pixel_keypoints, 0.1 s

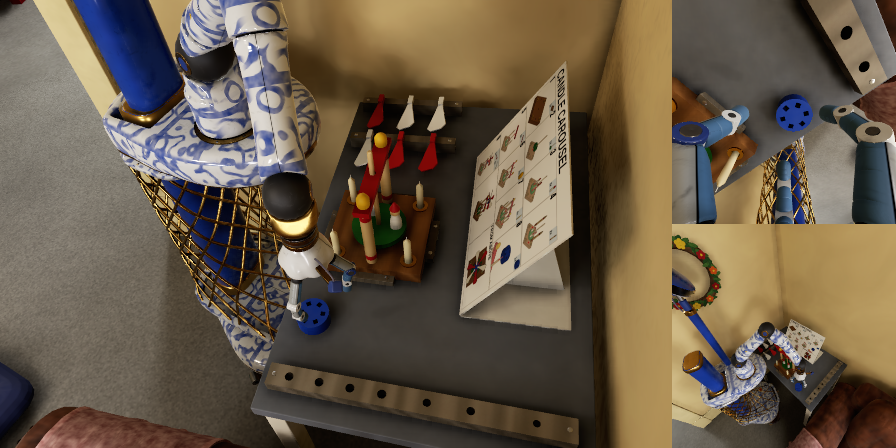R -35 117 986, 14 64 76, -99 15 6, 89, tips 0 -53 147, 46 26 147, -46 26 147. Base. Camera 1694, -14 -64 -75

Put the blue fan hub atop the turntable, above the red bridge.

R460556530504607527442620527t500501499i500501500m500500499
